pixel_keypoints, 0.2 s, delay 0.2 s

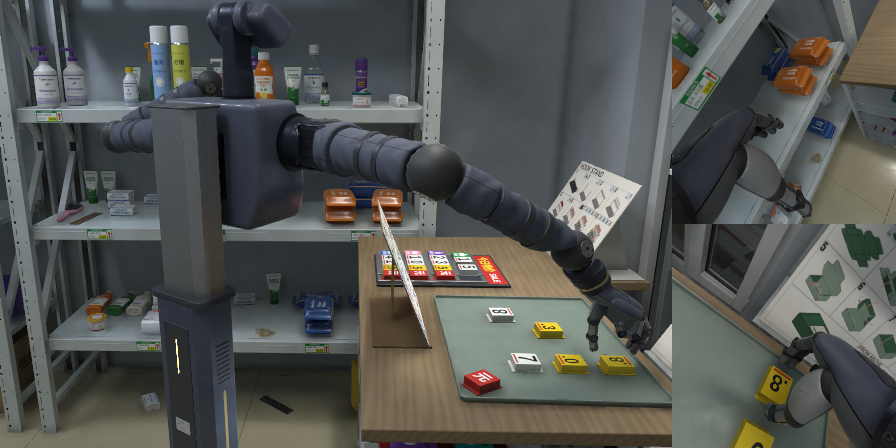R 533 232 1141, 0 96 27, 100 0 -2, 56, tips 15 11 125, 24 82 125, 6 83 126, -10 40 66, -21 39 60. L -287 -234 1819, 0 97 26, -58 21 -79, 96, tips 15 12 123, 21 -106 124, 4 -106 125, -12 -107 122, -28 -104 102. Base. Camera 571, 0 -97 -26

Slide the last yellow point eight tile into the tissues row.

R787599494757687494801687492t500500500i500500500m500500500r500500500l500500499 L404326500 B500500500
